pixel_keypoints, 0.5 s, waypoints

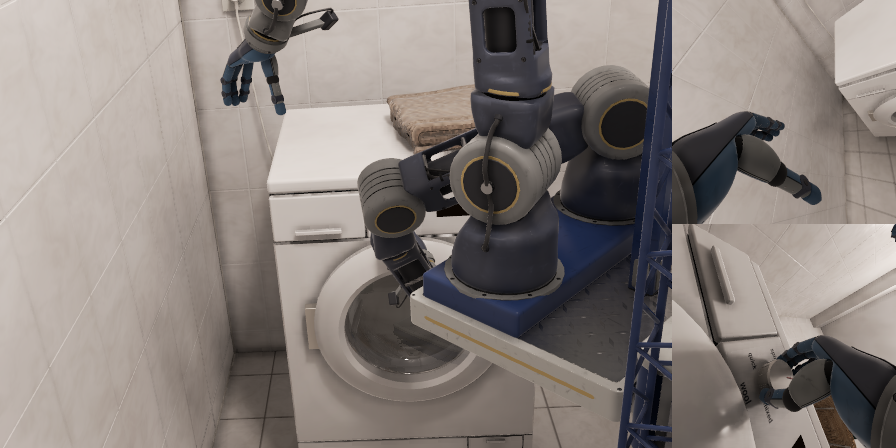R 124 -10 1644, 3 -45 89, -56 -75 -36, 38, tips 12 14 105, 18 64 105, 3 65 105, -10 60 102. L -118 -187 1224, 7 89 45, 68 28 -67, 81, tips 13 10 103, 18 -89 104, 3 -89 105, -11 -90 102. Camera 1500, -7 -89 -45

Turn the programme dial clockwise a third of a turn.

R561532499556503499561477500t502526493i499485497m500491498r500500500 L414202500
